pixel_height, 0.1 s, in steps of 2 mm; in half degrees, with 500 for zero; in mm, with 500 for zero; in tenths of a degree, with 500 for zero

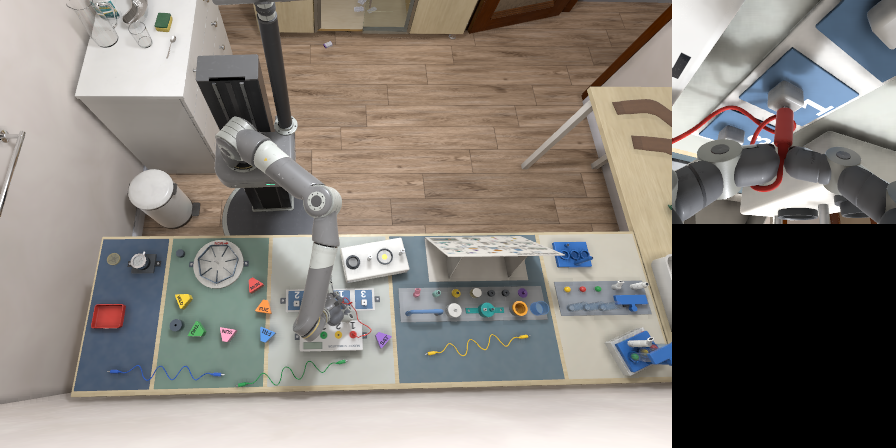R 71 1437 182, 44 82 38, -62 -2 78, 2, tips 0 -15 157, 30 119 161, 0 10 160, -30 119 161. Base. Camera 2279, 3 94 33, 100 -3 0

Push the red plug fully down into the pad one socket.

R342300414500500501498t500505498i500495504m500490495r500494504 B500500500
